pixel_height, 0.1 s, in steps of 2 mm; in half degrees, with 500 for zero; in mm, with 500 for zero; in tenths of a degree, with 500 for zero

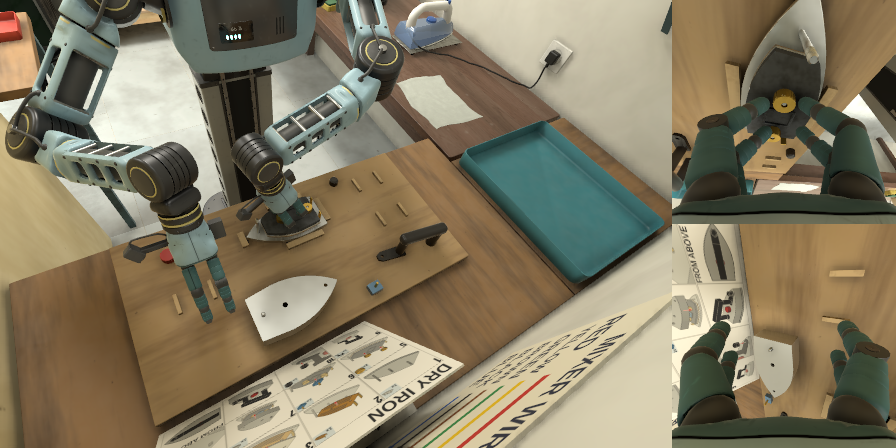R -151 573 224, 19 90 -39, -46 43 78, 112, tips 19 -64 131, 19 64 131, -19 64 131, -19 -64 131. L -34 638 444, 21 96 21, -69 0 72, 29, tips 19 23 131, 19 -23 131, -19 -22 131, -19 22 131. Base. Camera 1507, 11 83 54, 99 -13 0

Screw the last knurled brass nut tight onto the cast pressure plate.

R209286467500500500499t500500500i500500500m500500500r500500500 L284208434499454499498t500497500i500502500m500502500r500498500 B500500500
